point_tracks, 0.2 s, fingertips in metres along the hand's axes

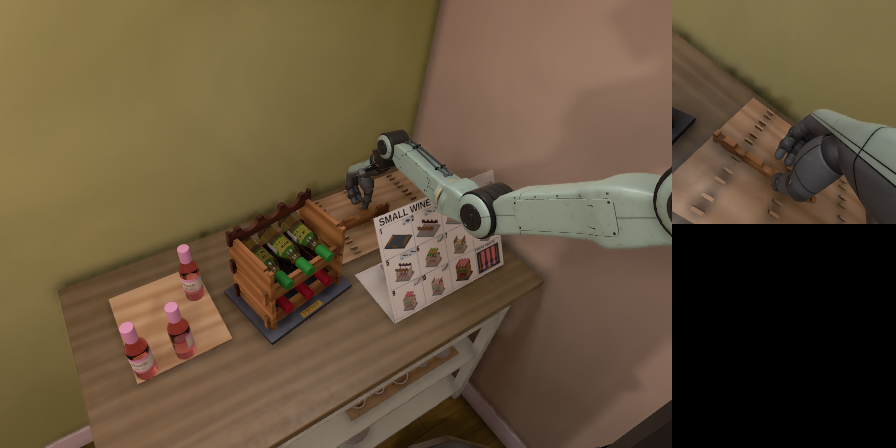R 76 -71 1366, 3 81 58, -53 -47 70, 21, tips 19 36 148, 31 76 150, 8 76 150, -14 48 80. Base. Camera 1012, 6 -71 -70
0: (359.8, 165.2, 1.296)
1: (363.7, 203.0, 1.351)
2: (356.1, 197.1, 1.380)
3 thumb: (0.019, 0.036, 0.148)
4 index: (0.031, 0.076, 0.150)
5 middle: (0.008, 0.076, 0.150)
6 ring: (-0.014, 0.048, 0.080)
base: (0.000, 0.000, 0.000)

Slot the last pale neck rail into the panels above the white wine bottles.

0: (358.9, 165.3, 1.305)
1: (362.9, 203.0, 1.359)
2: (355.4, 197.3, 1.388)
base: (0.002, 0.000, 0.000)
